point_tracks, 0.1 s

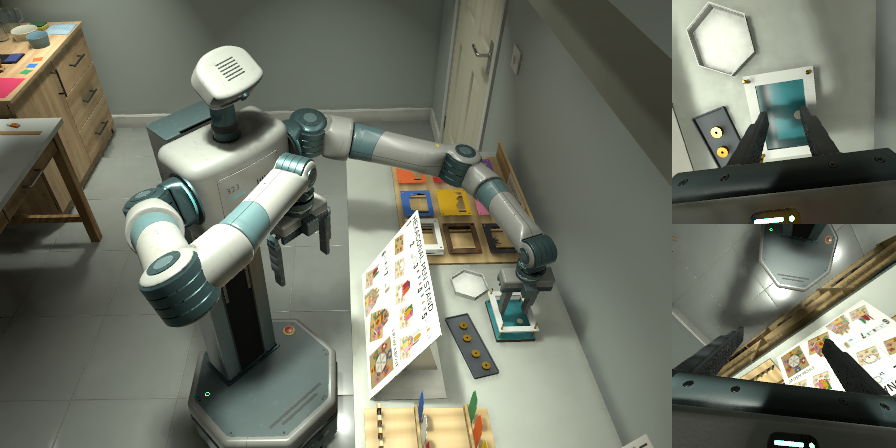R -76 91 1237, 2 75 67, 71 -48 52, 128. L 488 233 1477, 2 65 76, 100 -3 -1, 51. Base. Camera 1227, -3 -75 -67
0: (298.7, 223.9, 1.157)
1: (277.8, 279.9, 1.199)
2: (325.1, 246.3, 1.276)
10: (522.7, 283.2, 1.386)
11: (525.1, 307.2, 1.477)
12: (499.3, 308.0, 1.478)
base: (0.000, 0.000, 0.000)

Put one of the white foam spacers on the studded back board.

0: (298.6, 223.9, 1.157)
1: (277.8, 280.0, 1.199)
2: (325.1, 246.3, 1.275)
10: (522.2, 285.2, 1.391)
11: (525.1, 309.1, 1.482)
12: (498.4, 309.9, 1.482)
